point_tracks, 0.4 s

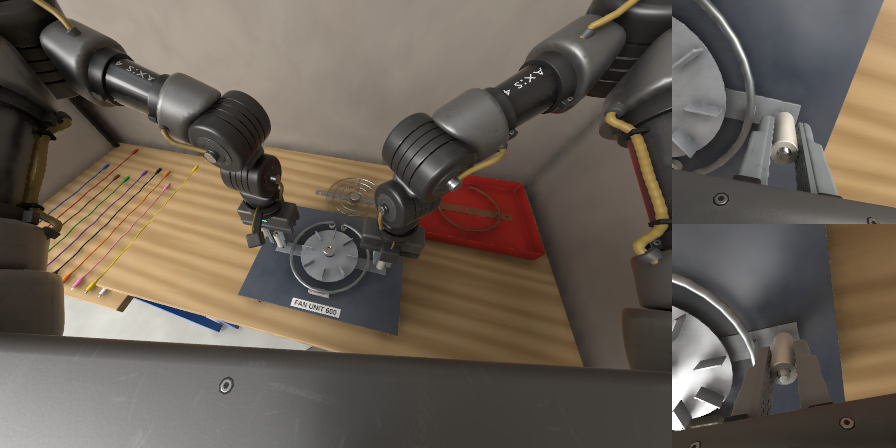R 106 81 507, 0 58 82, 97 19 -13, 19. L -137 35 542, 0 57 82, -97 -19 14, 19. Base. Head 3 55. Camera 583, 0 -57 -82
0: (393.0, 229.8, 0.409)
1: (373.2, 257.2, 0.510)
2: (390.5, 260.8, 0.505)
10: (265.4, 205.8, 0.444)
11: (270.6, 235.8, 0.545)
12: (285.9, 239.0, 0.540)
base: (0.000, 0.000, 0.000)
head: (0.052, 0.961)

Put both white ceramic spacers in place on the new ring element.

0: (392.7, 231.7, 0.412)
1: (369.3, 257.6, 0.515)
2: (393.9, 262.7, 0.507)
10: (266.2, 207.8, 0.448)
11: (268.0, 236.4, 0.551)
12: (289.6, 240.9, 0.543)
